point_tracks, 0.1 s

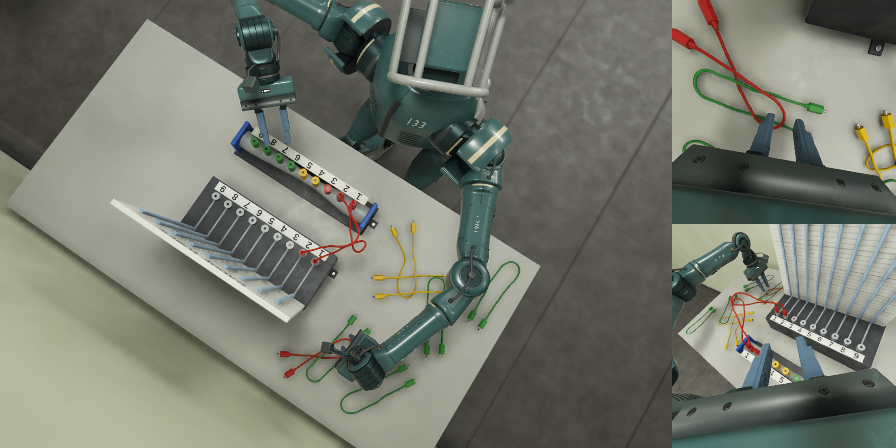R -128 -185 895, 13 85 50, -99 15 -1, 34. L 35 318 1093, -16 0 99, 58 -81 10, 27. Base. Camera 1187, 0 -13 -99
0: (264.1, 80.5, 0.834)
1: (288.3, 135.6, 0.895)
2: (263.7, 139.4, 0.894)
10: (357.7, 357.5, 0.975)
11: (353.2, 335.7, 1.096)
12: (342.9, 350.5, 1.091)
base: (0.000, 0.000, 0.000)

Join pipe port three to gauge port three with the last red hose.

10: (357.4, 357.5, 0.982)
11: (352.9, 335.9, 1.103)
12: (342.7, 350.6, 1.098)
